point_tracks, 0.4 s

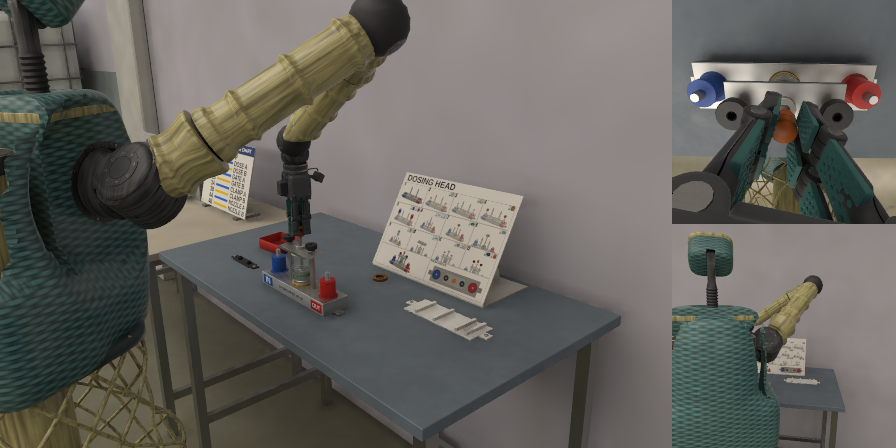R -97 8 1567, 4 95 30, 36 26 -89, 18. Base. Camera 668, -4 -95 -30
0: (295.6, 182.1, 1.531)
1: (296.2, 224.3, 1.584)
2: (300.6, 228.1, 1.550)
base: (0.000, 0.000, 0.000)

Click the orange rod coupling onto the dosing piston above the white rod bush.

0: (295.6, 180.6, 1.530)
1: (296.6, 223.3, 1.579)
2: (300.0, 226.3, 1.552)
